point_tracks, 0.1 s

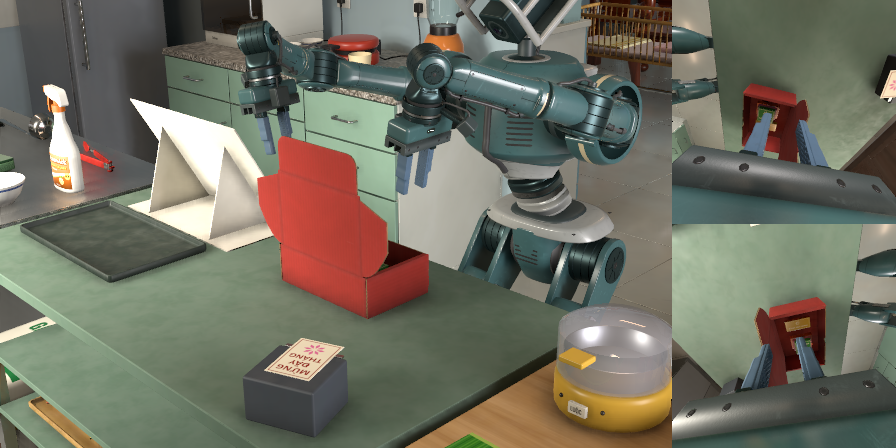R -111 -153 1850, 19 96 22, 73 -28 62, 35. L 128 -70 1605, -9 86 50, -74 28 -61, 35. Base. Camera 777, -3 -93 -36
0: (265.5, 83.7, 1.823)
1: (267.2, 147.9, 1.833)
2: (288.6, 141.4, 1.866)
10: (420.4, 116.6, 1.545)
11: (399.3, 186.0, 1.588)
12: (422.0, 177.7, 1.622)
base: (0.000, 0.000, 0.000)

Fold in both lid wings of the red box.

0: (265.7, 88.8, 1.827)
1: (267.5, 152.9, 1.836)
2: (288.8, 146.3, 1.870)
10: (420.4, 122.0, 1.548)
11: (399.4, 191.1, 1.591)
12: (422.0, 182.7, 1.625)
